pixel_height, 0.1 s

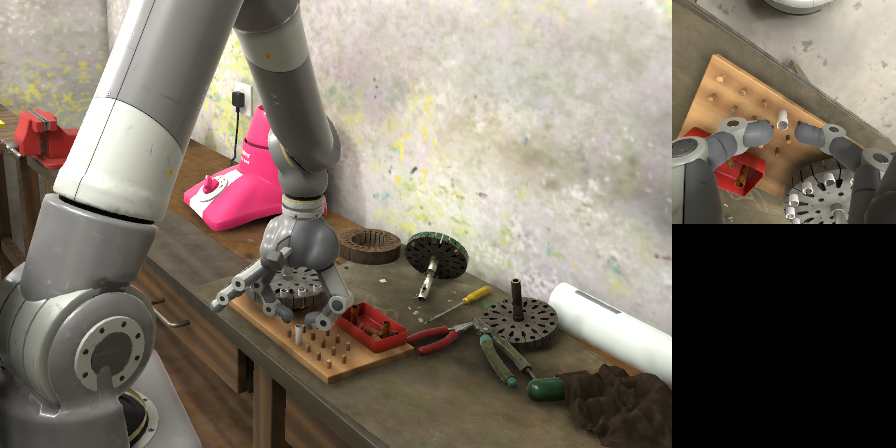R -31 559 1058, 0 100 0, -92 0 39, 21, tips 0 -23 158, 30 124 157, 0 21 160, -30 125 157. Camera 611, 2 35 94, 100 -5 0

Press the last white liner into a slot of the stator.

R297323047500500500491t500505500i500500500m500495500r500500500
